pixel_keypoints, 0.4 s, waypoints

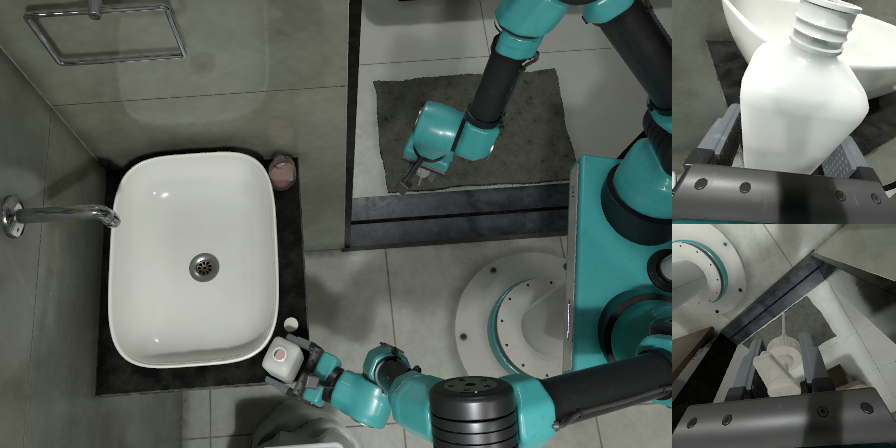R 189 -121 1373, 0 32 95, -91 -38 13, 33. L -102 268 1246, -88 -34 32, 43 -85 29, 79. Camera 2077, -1 -33 -94

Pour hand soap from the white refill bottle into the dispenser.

R594378500596421500576409500 L498738501457666501434735501
